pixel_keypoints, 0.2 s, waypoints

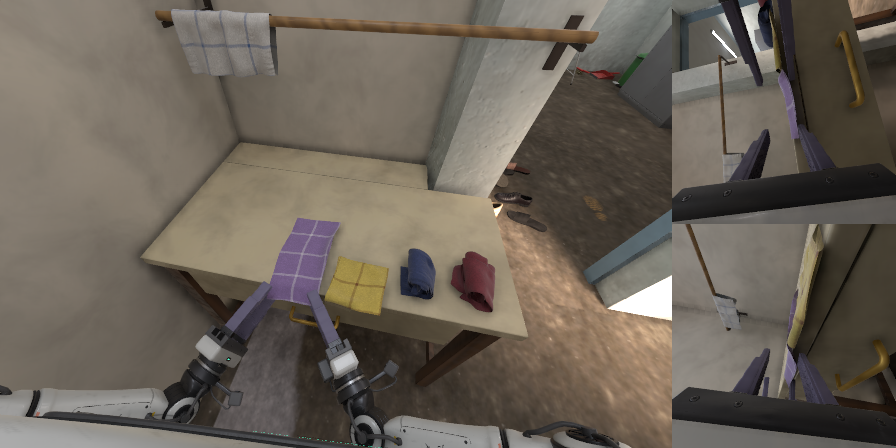R -50 181 589, -43 -70 56, 1 62 78, 52. L -163 166 606, 53 -69 48, 2 58 81, 52. Base. Head 6 49. Camera 1356, 0 -66 -75

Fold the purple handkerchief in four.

R500690497477607513478620488 L395669496434608487429595513 B500500500
